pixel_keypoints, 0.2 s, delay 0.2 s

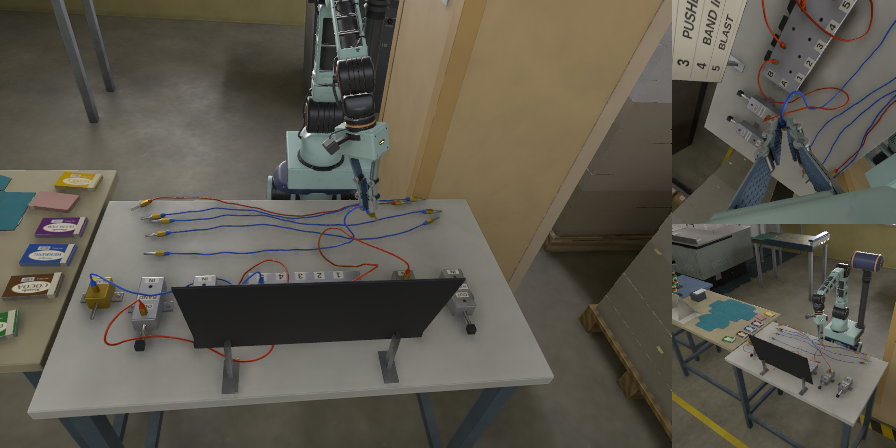R 73 -50 1003, 13 83 54, -80 -24 55, 11. Base. Camera 1809, 9 -73 -68

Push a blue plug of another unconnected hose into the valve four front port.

R492399480496480469488478460 B500500500
